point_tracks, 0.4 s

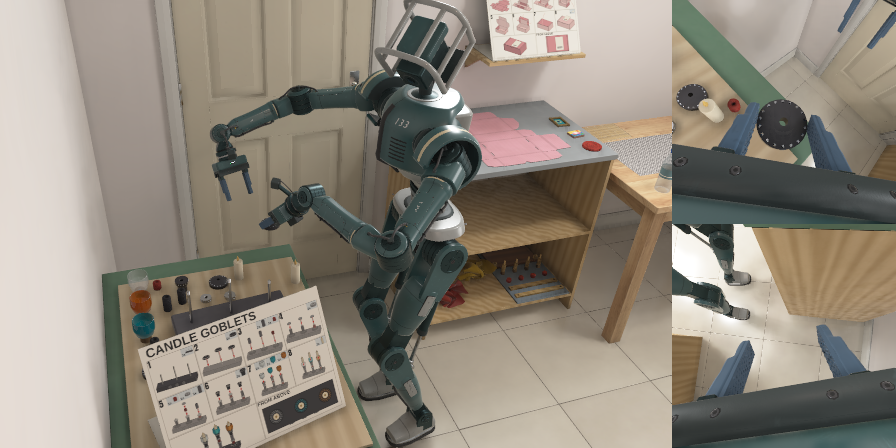R -324 -101 2243, 28 95 15, -80 32 -50, 71. L -192 -12 1964, -60 31 73, 59 -45 67, 54. Base. Camera 2115, 3 -83 -56
0: (227.4, 158.4, 2.225)
1: (250.1, 188.8, 2.266)
2: (226.3, 196.9, 2.220)
10: (292.5, 205.5, 1.876)
11: (278.0, 213.4, 1.989)
12: (261.4, 224.7, 1.939)
base: (0.000, 0.000, 0.000)

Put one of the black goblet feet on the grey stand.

0: (227.4, 158.4, 2.224)
1: (250.1, 188.8, 2.265)
2: (226.4, 196.9, 2.219)
10: (292.6, 205.6, 1.875)
11: (277.0, 214.3, 1.985)
12: (262.5, 224.1, 1.942)
base: (0.043, 0.033, 0.221)
